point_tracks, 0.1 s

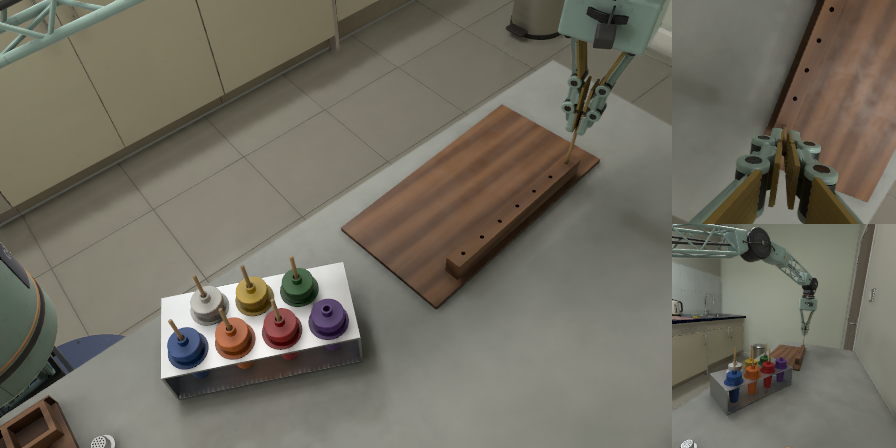R 396 -172 953, 9 61 79, -82 -40 40, 4. Base. Camera 1633, -9 -61 -79
0: (599.0, 54.9, 0.858)
1: (586.8, 119.1, 0.948)
2: (572.3, 114.3, 0.958)
base: (0.000, 0.000, 0.000)

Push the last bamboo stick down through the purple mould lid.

0: (606.1, 32.3, 0.828)
1: (591.7, 100.4, 0.919)
2: (579.0, 96.4, 0.927)
